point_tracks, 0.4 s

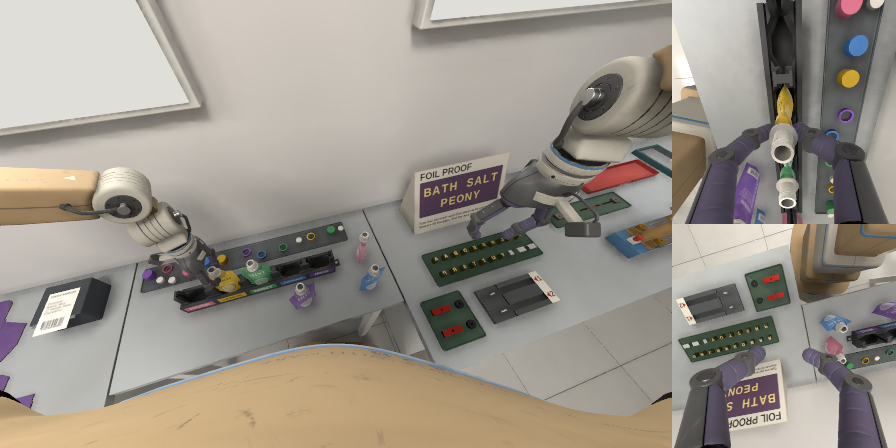R 286 16 406, 0 57 82, -100 0 0, 40, tips 0 -28 146, 0 28 147. L -325 136 610, 5 58 81, -27 -78 57, 15, tips 0 16 146, 0 -16 147. Base. Head 0 55. Camera 719, 0 -57 -82
0: (542.8, 184.9, 0.308)
1: (509.0, 232.0, 0.406)
2: (476.2, 232.0, 0.406)
3: (0.000, -0.028, 0.146)
4: (0.000, 0.028, 0.147)
10: (190.5, 252.2, 0.513)
11: (216.0, 267.3, 0.620)
12: (215.6, 279.0, 0.600)
13: (0.000, 0.016, 0.146)
14: (0.000, -0.016, 0.147)
base: (0.000, 0.000, 0.000)
head: (0.001, 0.959)

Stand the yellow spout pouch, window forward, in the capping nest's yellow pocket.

0: (543.0, 185.2, 0.307)
1: (509.2, 232.3, 0.405)
2: (476.0, 232.3, 0.406)
3: (0.000, -0.029, 0.146)
10: (196.0, 255.5, 0.527)
11: (218.9, 272.5, 0.630)
12: (218.7, 279.0, 0.618)
13: (0.000, 0.011, 0.144)
14: (0.000, -0.008, 0.143)
head: (0.002, 0.959)
